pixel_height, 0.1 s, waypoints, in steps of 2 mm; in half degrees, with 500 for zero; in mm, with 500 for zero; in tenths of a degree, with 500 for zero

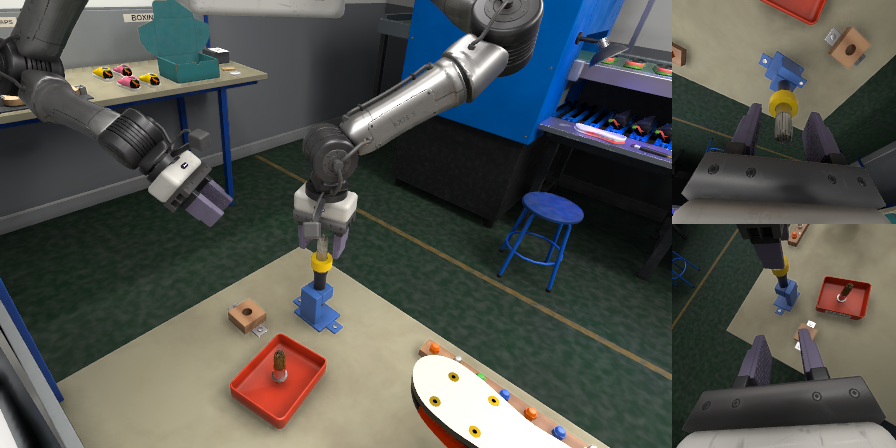R -178 385 587, 76 64 -9, -12 0 -99, 36. L 12 424 562, 0 100 0, -93 0 37, 52. Base. Camera 1430, 5 56 83, 100 -8 0

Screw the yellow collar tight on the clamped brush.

R216208523500500500500 L334215529500499500500 B500500500
